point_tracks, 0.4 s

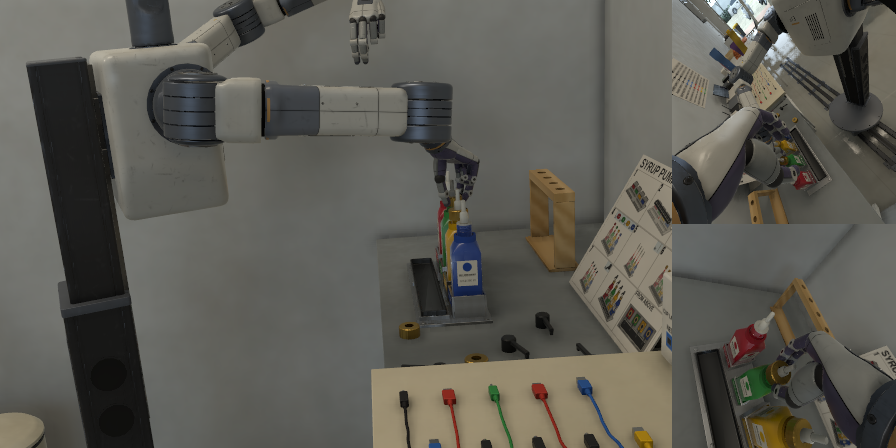R 250 -56 1649, 9 96 26, 76 -23 61, 30, tips 14 24 124, 24 70 126, 6 68 125, -9 40 59, -21 40 53. L 59 -368 1708, 9 96 26, 15 -27 95, 50, tips 15 -14 124, 24 -79 125, 6 -79 125, -10 -40 66, -22 -39 59. Base. Camera 587, -9 -96 -26
0: (450.1, 140.6, 1.618)
1: (445.0, 199.1, 1.634)
2: (460.7, 194.2, 1.664)
3: (0.014, 0.024, 0.124)
4: (0.024, 0.070, 0.126)
5: (0.006, 0.068, 0.125)
6: (-0.009, 0.040, 0.059)
7: (-0.021, 0.040, 0.053)
10: (357.7, -1.2, 1.677)
11: (363.8, 54.4, 1.741)
12: (360.0, 56.6, 1.675)
13: (0.015, -0.014, 0.124)
14: (0.024, -0.079, 0.125)
15: (0.006, -0.079, 0.125)
16: (-0.010, -0.040, 0.066)
17: (-0.022, -0.039, 0.059)
base: (0.000, 0.000, 0.000)

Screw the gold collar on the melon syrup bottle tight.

0: (450.2, 140.4, 1.619)
1: (444.4, 196.9, 1.653)
2: (461.2, 196.0, 1.648)
3: (0.019, 0.051, 0.116)
4: (0.022, 0.054, 0.121)
5: (0.005, 0.057, 0.121)
6: (-0.010, 0.042, 0.057)
7: (-0.021, 0.041, 0.051)
10: (357.6, -0.9, 1.678)
11: (363.7, 54.7, 1.742)
12: (359.9, 56.8, 1.676)
15: (0.006, -0.080, 0.125)
